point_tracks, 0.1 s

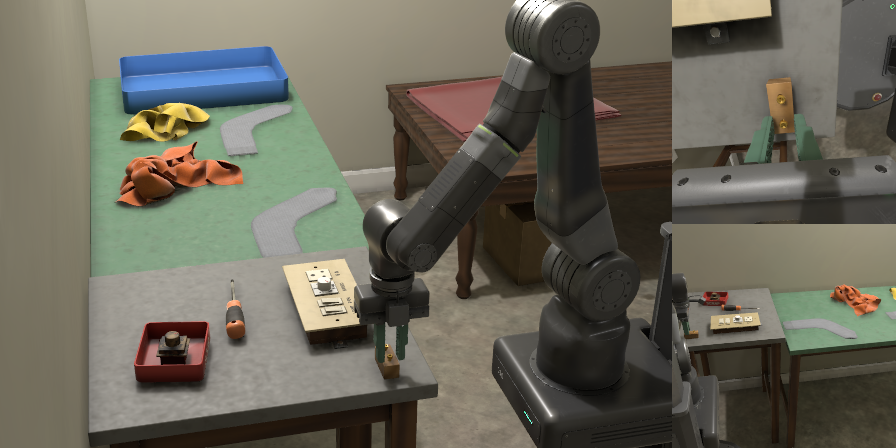R 88 206 1615, 1 89 46, 98 -10 18, 22. Base. Camera 960, -1 -89 -45
0: (390.8, 287.0, 1.560)
1: (376.7, 352.8, 1.611)
2: (402.0, 349.5, 1.619)
base: (0.000, 0.000, 0.000)

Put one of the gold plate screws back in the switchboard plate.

0: (390.8, 287.0, 1.560)
1: (383.4, 352.0, 1.613)
2: (395.5, 350.4, 1.617)
